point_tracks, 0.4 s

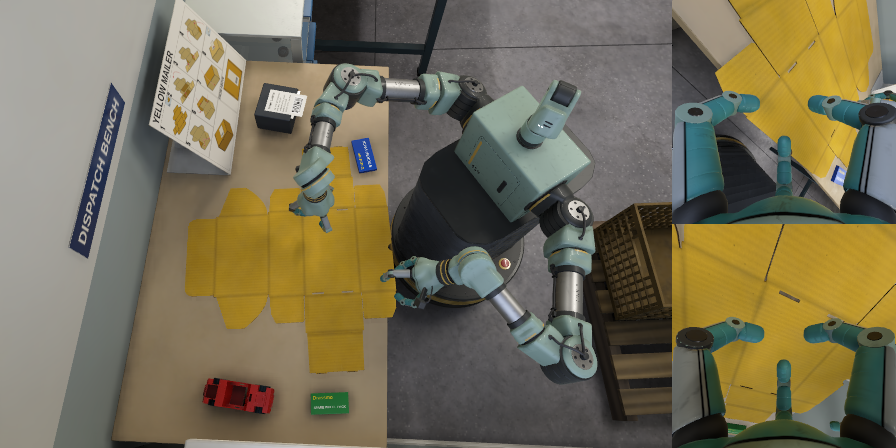R -53 -25 1308, -1 35 94, 100 4 -1, 48, tips 0 -32 132, 27 16 132, -27 16 132. L 148 151 1227, -71 22 67, -70 -28 -66, 60, tips 0 38 140, 33 -19 139, -33 -19 139. Base. Camera 1278, 1 -35 -94
0: (314.6, 196.4, 1.196)
1: (303.9, 213.4, 1.309)
2: (328.2, 214.3, 1.308)
3: (0.000, -0.032, 0.132)
4: (0.027, 0.016, 0.132)
5: (-0.027, 0.016, 0.132)
10: (430.9, 274.1, 1.147)
11: (382.0, 277.7, 1.200)
12: (401.2, 283.8, 1.253)
13: (0.000, 0.038, 0.140)
14: (0.033, -0.019, 0.139)
15: (-0.033, -0.019, 0.139)
base: (0.000, 0.000, 0.000)

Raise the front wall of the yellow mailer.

0: (314.5, 196.5, 1.196)
1: (303.7, 213.5, 1.309)
2: (328.1, 214.4, 1.308)
3: (0.000, -0.032, 0.133)
4: (0.028, 0.016, 0.132)
5: (-0.027, 0.016, 0.133)
10: (430.9, 274.1, 1.147)
11: (382.0, 277.8, 1.201)
12: (401.1, 283.9, 1.253)
13: (0.000, 0.037, 0.140)
15: (-0.033, -0.018, 0.139)
base: (-0.005, -0.013, 0.099)
